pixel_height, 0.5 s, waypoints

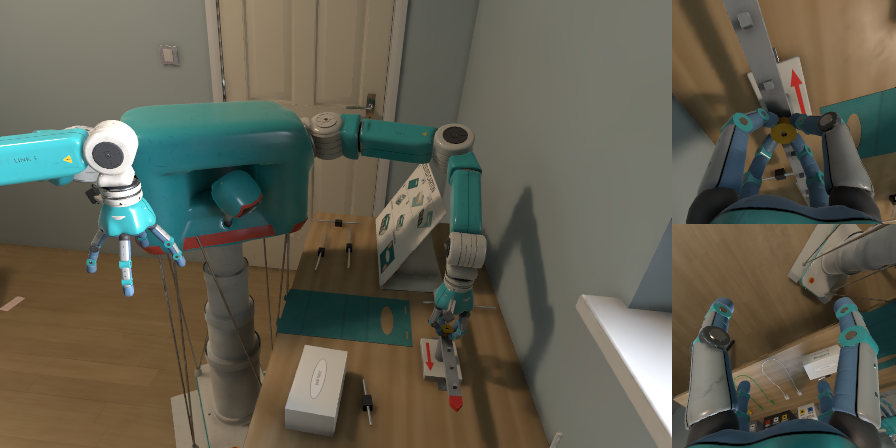R -327 449 634, 0 100 1, 98 0 20, 126, tips 0 -73 123, 72 0 123, 0 72 123, -72 0 123. L 284 674 747, 0 100 1, -93 0 -38, 21, tips 0 17 122, 18 0 122, 0 -17 123, -17 0 123. Base. Camera 780, 2 49 87, 100 -5 0

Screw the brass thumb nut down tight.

R136263331500500500500 L446328106501372500485t500492496i486500493m500515492r514500493 B500500500
